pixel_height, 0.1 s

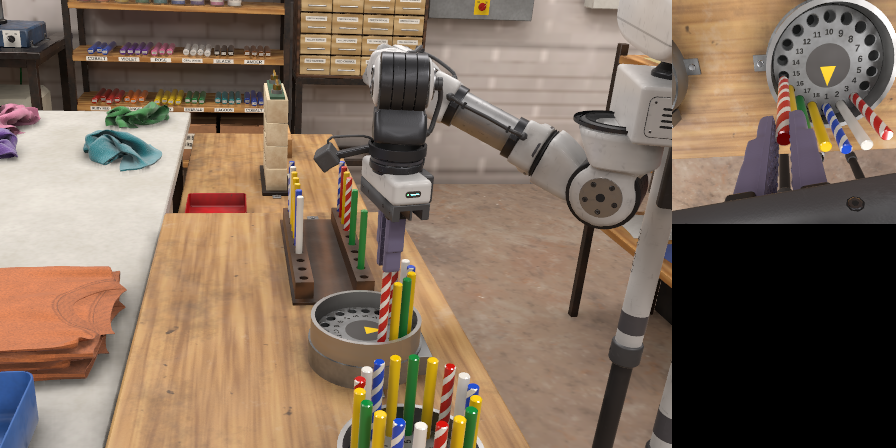R 82 373 823, 0 100 1, -30 -1 95, 10. Base. Camera 555, 2 37 93, 100 -4 0

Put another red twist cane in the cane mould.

R388259180500500500490 B500500500
